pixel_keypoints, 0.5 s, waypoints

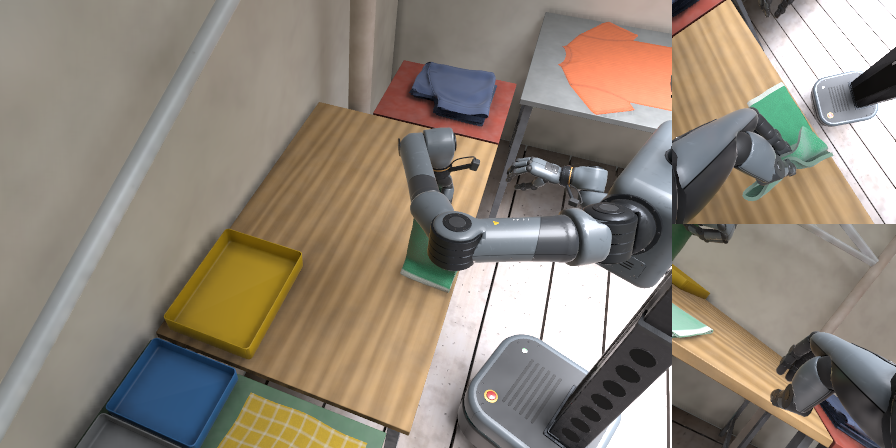R 561 -133 1651, -57 29 76, -69 -67 -27, 23, tips 17 27 124, 25 67 124, 6 67 125, -14 67 121. L 274 -7 1370, -10 99 12, -29 8 -95, 1, tips 16 -33 125, 24 -51 125, 6 -50 124, -13 -48 121. Base. Camera 1234, 0 -66 -75

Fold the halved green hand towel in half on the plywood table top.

R710414500681445501671427499t500500500i500500500m500500500r500500500 L608421472602492474603491469t504466486i498518492m500508496r500500500 B500500500
